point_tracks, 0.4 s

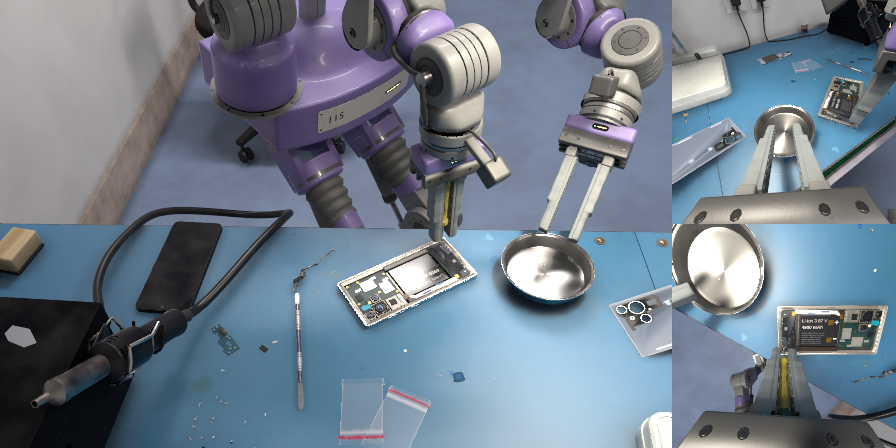R 139 6 792, 7 71 70, -93 31 -22, 11. L 274 4 740, -41 90 -10, -84 -34 42, 24. Camera 1365, -7 -71 -70
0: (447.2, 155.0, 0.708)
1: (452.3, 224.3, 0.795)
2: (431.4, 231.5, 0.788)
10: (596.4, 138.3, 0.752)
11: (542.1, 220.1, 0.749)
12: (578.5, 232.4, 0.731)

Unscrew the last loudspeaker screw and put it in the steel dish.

0: (447.9, 147.2, 0.700)
1: (449.2, 219.3, 0.786)
2: (435.5, 224.1, 0.781)
